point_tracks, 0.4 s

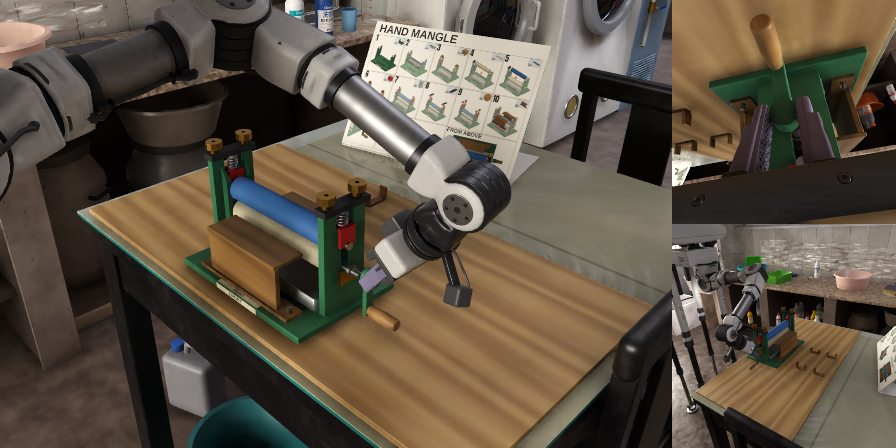R 56 74 900, -43 47 77, -72 34 -61, 23. Base. Camera 609, 0 -87 -49
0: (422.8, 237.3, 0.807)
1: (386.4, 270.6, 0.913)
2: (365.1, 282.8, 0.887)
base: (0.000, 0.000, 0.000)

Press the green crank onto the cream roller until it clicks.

0: (415.2, 238.0, 0.812)
1: (374.3, 274.2, 0.911)
2: (364.2, 279.5, 0.899)
